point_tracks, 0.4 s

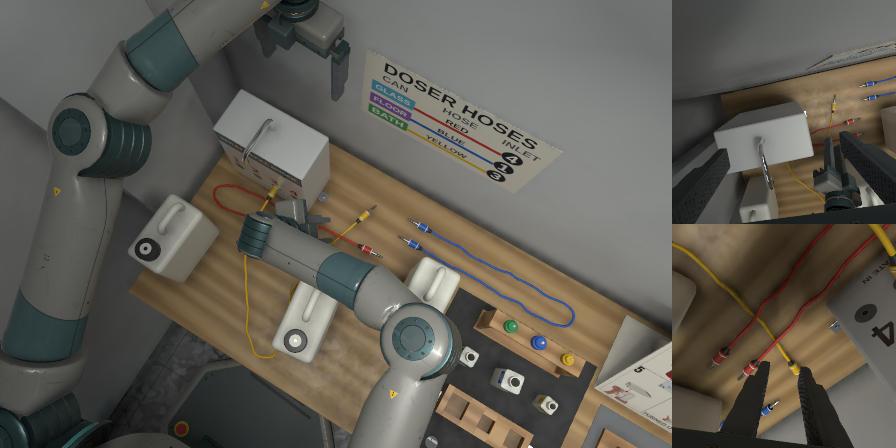R -25 15 1112, 41 -2 91, -11 -99 2, 34. L -54 -254 821, 0 24 97, 82 56 -14, 128. Camera 2000, 0 -24 -97
0: (297.8, 231.6, 1.003)
1: (325.0, 241.5, 1.112)
2: (322.5, 217.6, 1.113)
10: (296.9, 23.1, 0.705)
11: (338.9, 92.3, 0.811)
12: (266.3, 46.0, 0.831)

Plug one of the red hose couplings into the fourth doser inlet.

0: (324.0, 225.4, 1.030)
1: (348.2, 248.2, 1.128)
2: (353.3, 225.3, 1.135)
10: (296.7, 23.1, 0.705)
11: (338.7, 92.1, 0.811)
12: (266.0, 45.9, 0.831)
